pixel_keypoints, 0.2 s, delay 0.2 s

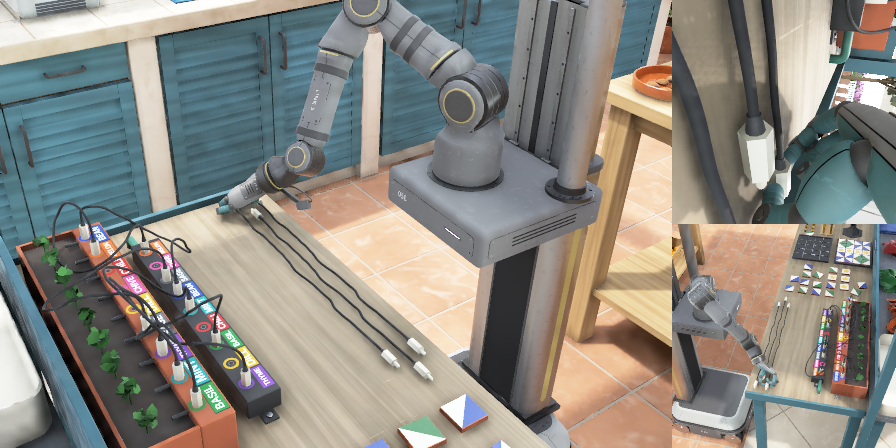R -217 -32 1594, -39 27 88, -83 30 -46, 10, tips 14 23 91, 15 55 92, 5 36 62. Base. Camera 841, 0 -84 -54

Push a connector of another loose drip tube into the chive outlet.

R413451501402474500392480502t500504500i500493500m500500500
